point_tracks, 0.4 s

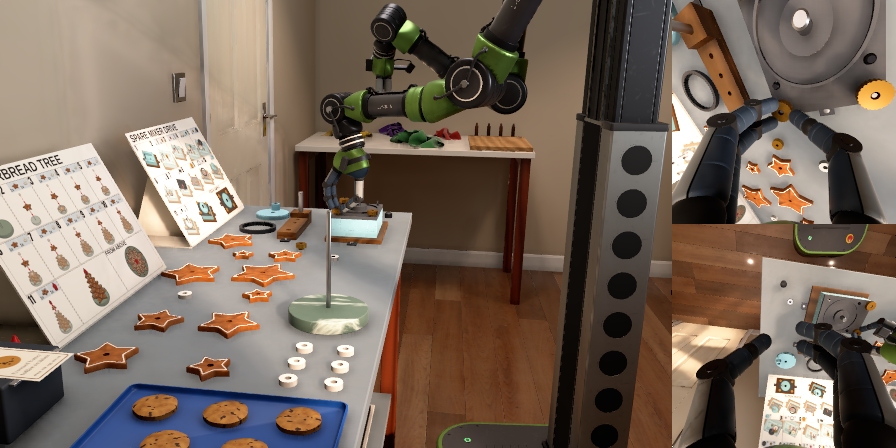R 121 -308 1826, -3 96 26, 6 26 -96, 27, tips 0 -23 145, 12 21 146, -12 21 146. L 8 -46 1650, -26 87 41, 79 44 -43, 11, tips 0 14 145, 12 -14 147, -12 -14 147. Base. Camera 1302, 1 -97 -25
0: (382.0, 63.3, 1.795)
1: (378.6, 108.1, 1.849)
2: (380.7, 109.8, 1.804)
3: (0.000, -0.023, 0.145)
4: (0.012, 0.021, 0.146)
5: (-0.012, 0.021, 0.146)
10: (351.6, 159.3, 1.601)
11: (343.2, 206.8, 1.643)
12: (333.2, 201.4, 1.657)
13: (0.000, 0.014, 0.145)
14: (0.012, -0.014, 0.147)
15: (-0.012, -0.014, 0.147)
base: (0.000, 0.000, 0.000)

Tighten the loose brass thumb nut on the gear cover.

0: (382.0, 63.4, 1.795)
1: (378.5, 108.1, 1.849)
2: (380.7, 109.8, 1.804)
10: (333.9, 160.0, 1.585)
11: (335.2, 206.4, 1.639)
12: (336.3, 202.3, 1.656)
13: (0.000, 0.004, 0.141)
14: (0.012, -0.004, 0.144)
15: (-0.012, -0.005, 0.143)
